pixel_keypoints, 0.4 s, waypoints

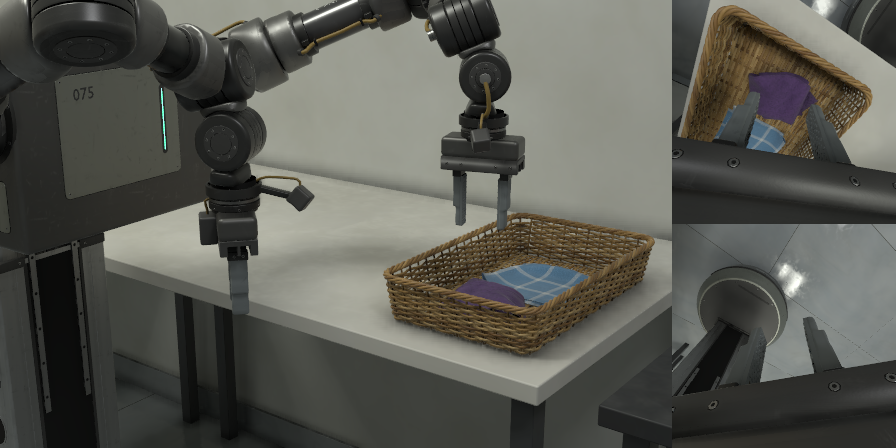R -124 94 1278, 2 96 29, 16 28 -95, 40. L 210 -8 1449, 2 96 28, -92 -10 39, 50. Base. Camera 590, -2 -96 -29

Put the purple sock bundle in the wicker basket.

done
